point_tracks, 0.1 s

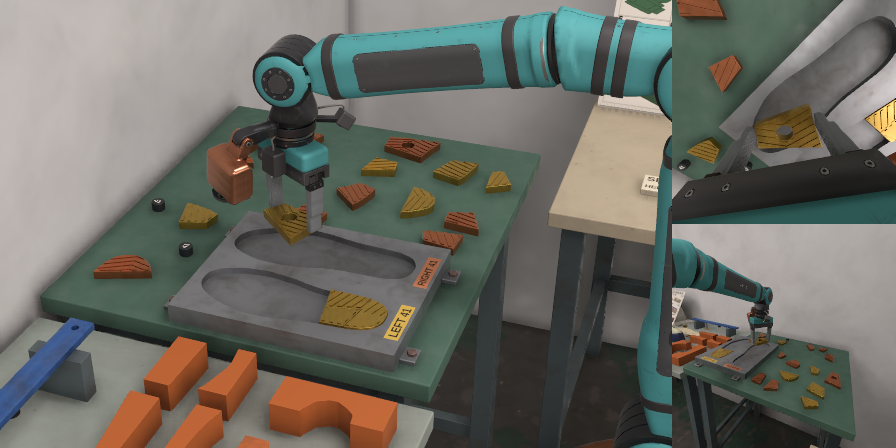R -61 -20 1657, 1 85 53, 64 40 -66, 82. Camera 930, -1 -85 -52
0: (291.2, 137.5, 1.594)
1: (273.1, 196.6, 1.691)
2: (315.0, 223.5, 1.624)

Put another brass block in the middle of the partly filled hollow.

0: (294.7, 156.3, 1.539)
1: (289.5, 214.9, 1.639)
2: (304.7, 247.1, 1.564)
